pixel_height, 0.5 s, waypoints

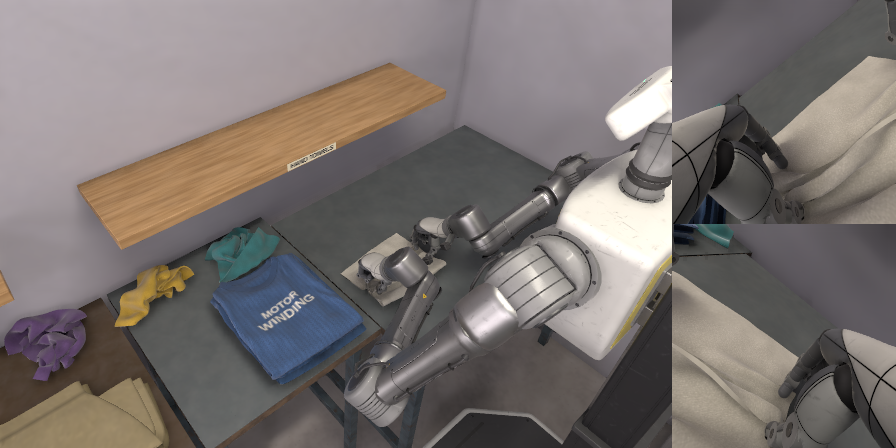R 259 1114 1105, -7 100 7, -67 -10 74, 17, tips 15 27 134, 17 72 134, 7 47 77, -11 44 69. L 108 1113 975, -6 99 9, 59 10 -80, 23, tips 14 -23 135, 17 -79 135, 7 -47 81, -11 -44 71. Base. Camera 1139, 0 67 74, 100 0 0

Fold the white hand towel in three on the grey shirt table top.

R417244035497500497499t500501500i500500501m500500500r500500498 L369276035497500498499t500499499i500500500m500500500r500500500
